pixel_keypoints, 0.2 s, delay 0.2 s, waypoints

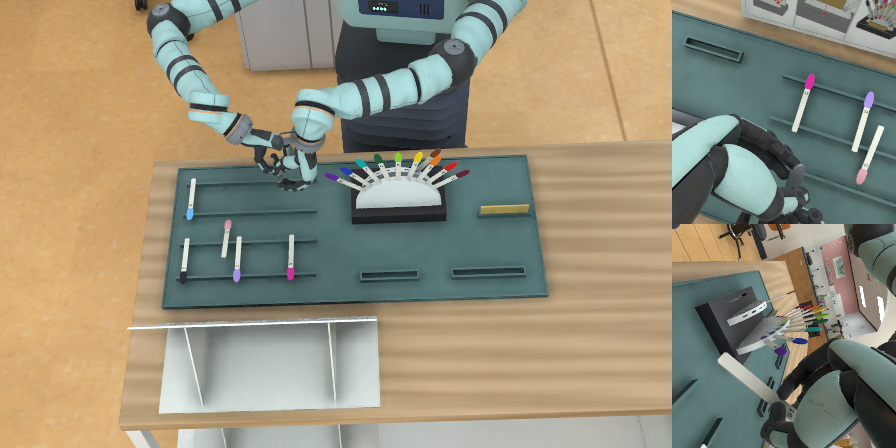R -109 -103 1852, 25 84 49, 96 -18 -20, 0, tips 14 28 90, 16 45 92, 6 37 56. L -109 -93 1818, -69 21 69, -58 -73 -36, 16, tips 13 -25 104, 20 -53 105, 5 -54 105. Base. Camera 1605, -6 -57 -82

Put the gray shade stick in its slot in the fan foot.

R429345500443424500449423500t501503499i500498499m500500500 L486406500440421500449438499t500498500i499503499m499503499 B501500500
